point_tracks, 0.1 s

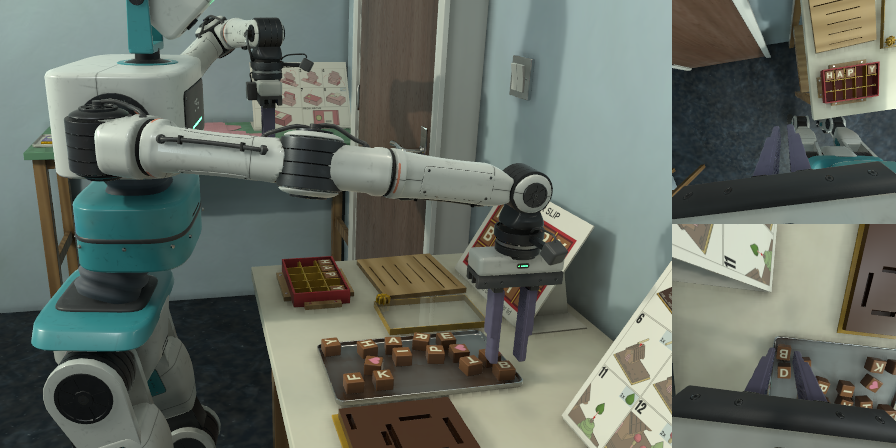R 258 194 1029, -2 94 33, -99 4 -16, 33. L -147 -151 1487, -1 94 33, 20 32 -92, 14. Base. Camera 562, 2 -95 -33
0: (512.8, 278.5, 0.989)
1: (521.3, 349.8, 1.033)
2: (488.1, 352.3, 1.024)
10: (266.8, 99.1, 1.447)
11: (268.7, 155.9, 1.471)
12: (267.0, 152.4, 1.502)
base: (0.000, 0.000, 0.000)

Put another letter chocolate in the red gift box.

0: (512.8, 279.3, 0.990)
1: (521.2, 350.4, 1.034)
2: (488.2, 353.0, 1.025)
10: (266.7, 99.1, 1.447)
11: (268.7, 155.9, 1.471)
12: (267.0, 152.4, 1.502)
